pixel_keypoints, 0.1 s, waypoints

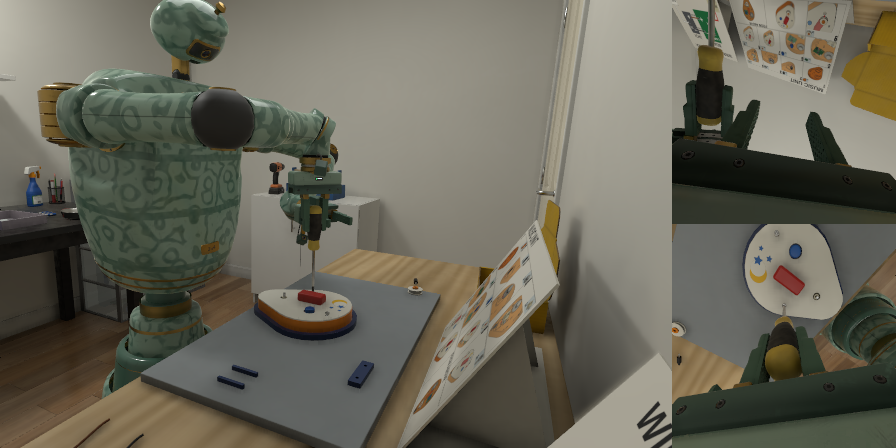R -49 3 884, -2 98 18, -91 5 -41, 29. L 4 -6 975, 59 23 -78, 81 -8 58, 56. Base. Camera 1150, 4 -98 -19

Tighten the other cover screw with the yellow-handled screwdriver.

R478411496485490496470492497 L475480500513493500488497500 B500500500
